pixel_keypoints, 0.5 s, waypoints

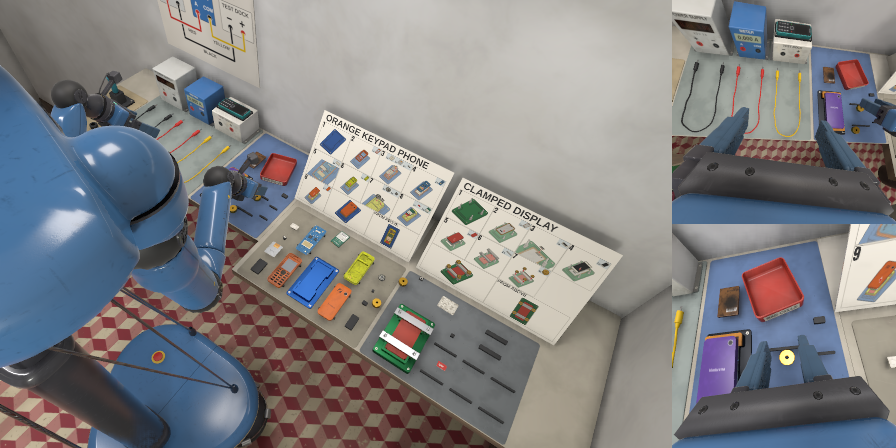R -247 -114 1336, 27 0 96, 87 44 -24, 39. L -552 -285 1221, 35 7 94, 78 54 -33, 94. Base. Camera 1879, 8 -60 -80

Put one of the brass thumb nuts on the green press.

R403450522417451517425457522 L272329500 B500500500
